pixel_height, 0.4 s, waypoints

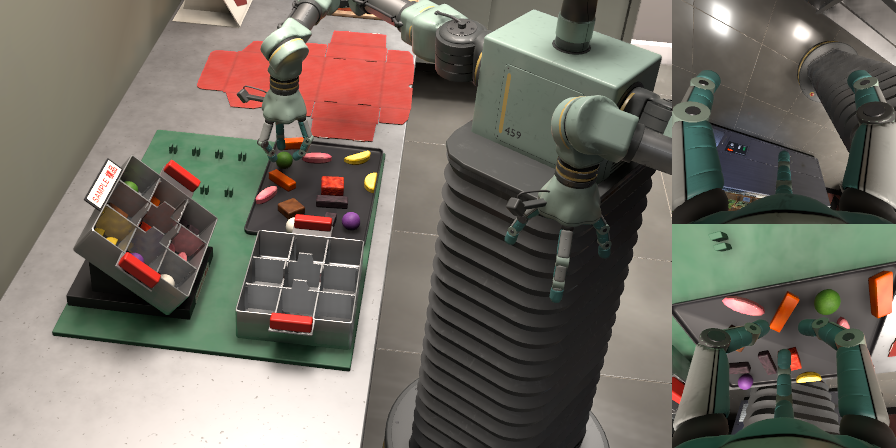R -59 1160 1832, 1 100 0, 74 -1 67, 39, tips 0 -27 146, 24 13 146, -23 14 147. L 378 948 1220, 0 100 0, -76 0 65, 142, tips 0 82 147, 71 -41 147, -71 -41 147. Base. Camera 1259, 3 59 81, 100 -4 0

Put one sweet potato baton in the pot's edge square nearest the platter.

R283156083500497500499t500500500i499500500m500500500 L556259311500500500500 B500500500
